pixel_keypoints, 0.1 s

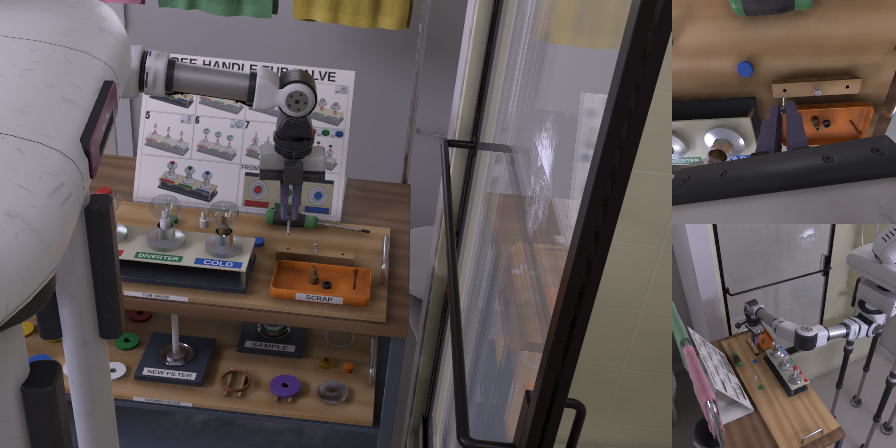R -82 -22 1469, -8 86 51, 99 3 11, 7. Base. Camera 1700, 7 -85 -52

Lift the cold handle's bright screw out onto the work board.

R456396503446487503459487503 B500500500
